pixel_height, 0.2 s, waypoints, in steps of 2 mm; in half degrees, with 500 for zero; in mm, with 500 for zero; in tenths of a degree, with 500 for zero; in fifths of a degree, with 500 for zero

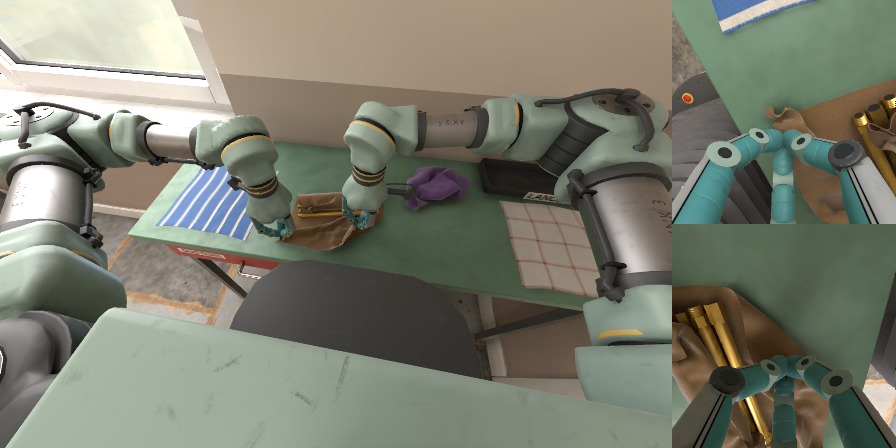R 61 451 311, 0 100 0, -63 0 -78, 0, tips 0 -3 146, 3 5 148, -9 5 151. L -133 457 289, 1 100 0, 0 0 100, 0, tips 0 7 146, 6 -5 147, -7 -5 146. Base. Head 10 56. Camera 1247, 0 83 56, 100 0 0

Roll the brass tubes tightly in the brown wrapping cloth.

R360220398500500500553t500530477i464476461m542476458 L281229394500523498500t500497498i495503497m504501498
